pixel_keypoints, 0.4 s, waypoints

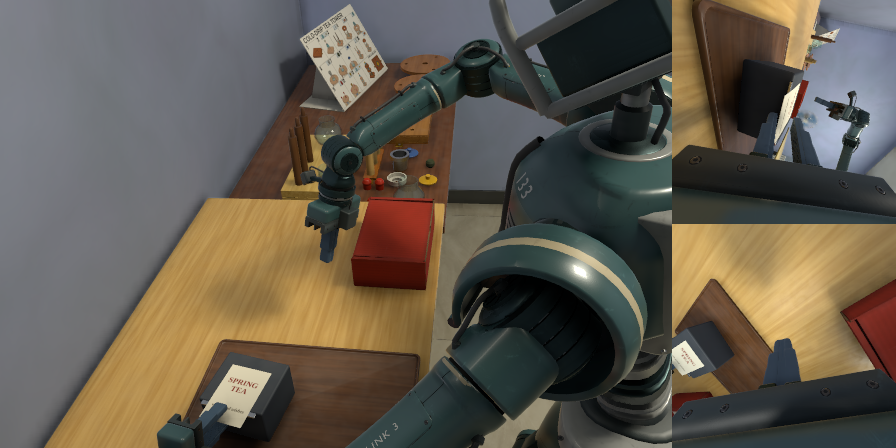R -18 61 1195, -14 89 45, 59 -29 76, 0. L -186 309 972, 38 -32 87, -1 -94 -35, 20. Base. Camera 878, -10 -81 -57

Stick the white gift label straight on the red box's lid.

R498462500486548498494541502 L337858500382780504384795497 B500500500
